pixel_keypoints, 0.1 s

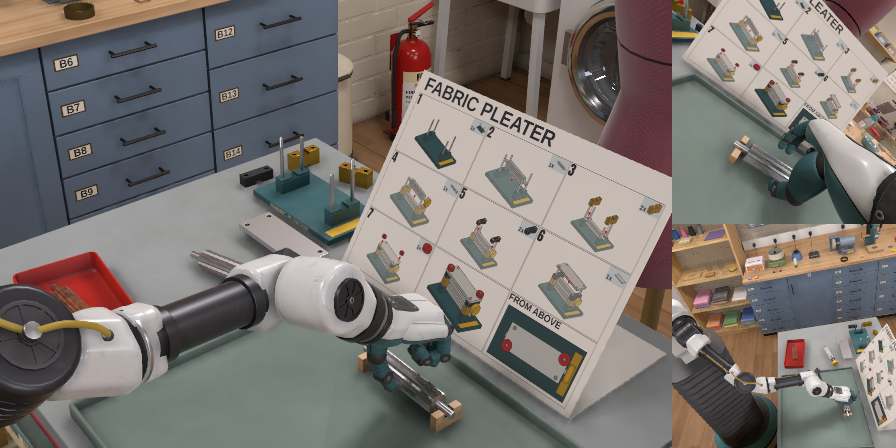R 86 169 1140, 14 78 61, 78 -47 42, 46, tips 14 17 124, 24 77 125, 6 77 125, -10 40 66, -21 39 60. Base. Camera 786, 0 -85 -52

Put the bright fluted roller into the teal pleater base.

R560615508552746509590706507t501503500i500497500m500497500r500500500l500500500 B500500500
